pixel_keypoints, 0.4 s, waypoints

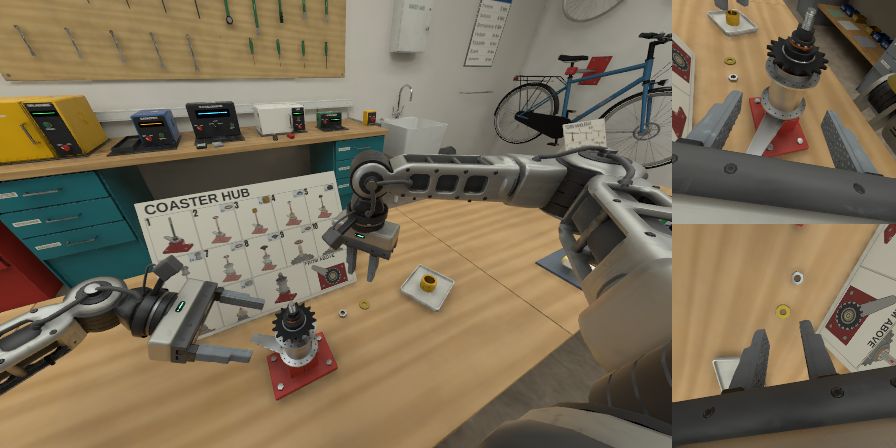R 52 96 460, 0 83 56, -87 -28 40, 32. L -141 171 372, 93 28 25, 6 56 -83, 80. Base. Camera 474, 0 -83 -56

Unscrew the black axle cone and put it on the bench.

R518464366518565357512536415 L335633499 B500500500
